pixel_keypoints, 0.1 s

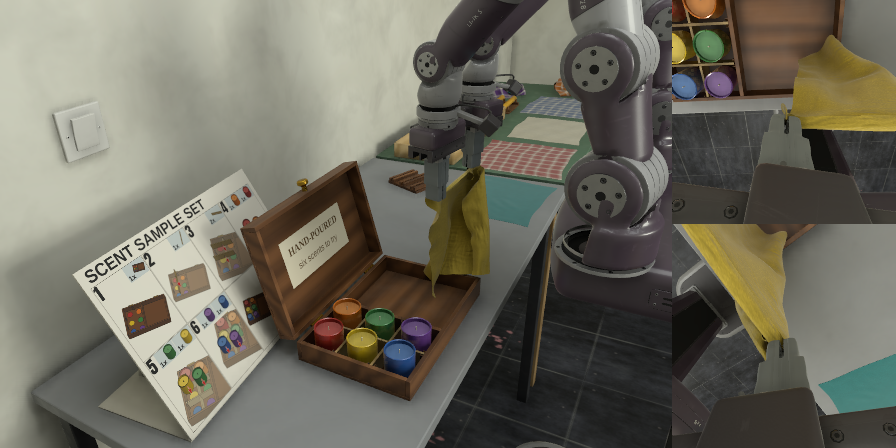R 266 -125 1087, 4 90 44, -58 -33 74, 2. L 173 -56 958, 6 88 47, 70 -37 61, 2. Base. Camera 650, -6 -89 -45

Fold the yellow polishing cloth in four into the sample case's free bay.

R644294489644388492637384489 L606330482610430482599437479 B500500500
